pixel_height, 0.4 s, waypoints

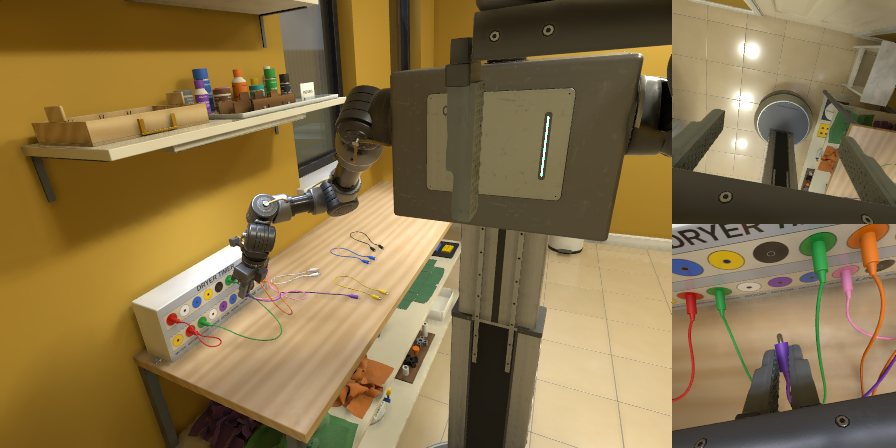R -321 587 971, -40 90 18, 41 0 91, 11. L 121 75 181, 0 100 0, -85 0 52, 110. Base. Camera 717, -3 38 93, 100 8 0

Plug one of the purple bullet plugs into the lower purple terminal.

R233305071499509500489 L587207642 B500500500
